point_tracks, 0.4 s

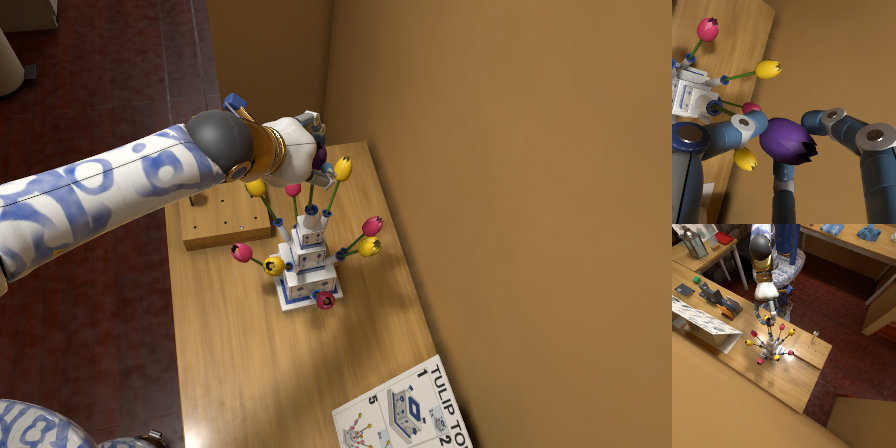R -33 -100 751, 35 -9 93, 91 -22 -36, 32, tips 0 -23 146, 20 12 146, -22 12 147. Base. Camera 1794, 9 -51 -86
0: (275.8, 151.6, 0.639)
1: (297.4, 159.7, 0.760)
2: (328.5, 150.3, 0.741)
3: (0.000, -0.023, 0.146)
4: (0.020, 0.012, 0.146)
5: (-0.022, 0.012, 0.147)
base: (0.000, 0.000, 0.000)

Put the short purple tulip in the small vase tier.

0: (276.6, 162.3, 0.665)
1: (301.7, 168.6, 0.784)
2: (322.9, 162.2, 0.771)
3: (0.000, -0.018, 0.145)
4: (0.015, 0.010, 0.144)
5: (-0.015, 0.008, 0.144)
